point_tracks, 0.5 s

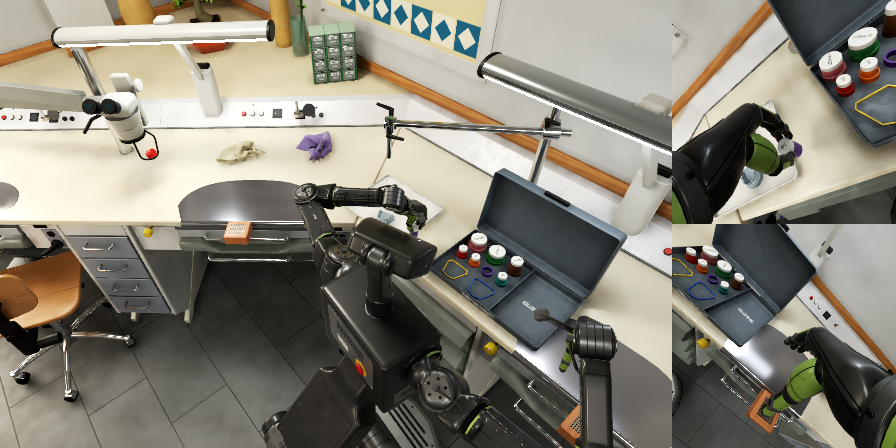R 555 291 1051, 6 70 71, 63 -58 52, 96, tips 15 -12 123, 21 106 124, 4 106 125, -13 107 122, -28 104 102. L 275 12 1556, 6 70 71, -74 51 -44, 19, tips 15 -29 124, 24 -61 125, 6 -64 126, -10 -43 56, -22 -42 51. Base. Camera 1235, -6 -70 -71
0: (589.4, 319.4, 0.966)
1: (562.7, 365.9, 1.021)
2: (580.2, 329.9, 1.082)
3: (0.015, -0.012, 0.123)
4: (0.021, 0.106, 0.124)
5: (0.004, 0.106, 0.125)
6: (-0.013, 0.107, 0.122)
7: (-0.028, 0.104, 0.102)
10: (416.6, 201.2, 1.471)
11: (410.4, 229.5, 1.548)
12: (418.0, 223.7, 1.565)
13: (0.015, -0.029, 0.124)
14: (0.024, -0.061, 0.125)
15: (0.006, -0.064, 0.126)
16: (-0.010, -0.043, 0.056)
17: (-0.022, -0.042, 0.051)
base: (0.000, 0.000, 0.000)

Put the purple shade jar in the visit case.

0: (589.8, 319.6, 0.966)
1: (563.0, 366.0, 1.021)
2: (580.5, 330.0, 1.082)
10: (447.5, 210.8, 1.430)
11: (440.9, 238.2, 1.510)
12: (445.6, 234.5, 1.521)
13: (0.016, -0.042, 0.120)
14: (0.023, -0.056, 0.124)
15: (0.007, -0.056, 0.122)
16: (-0.011, -0.044, 0.055)
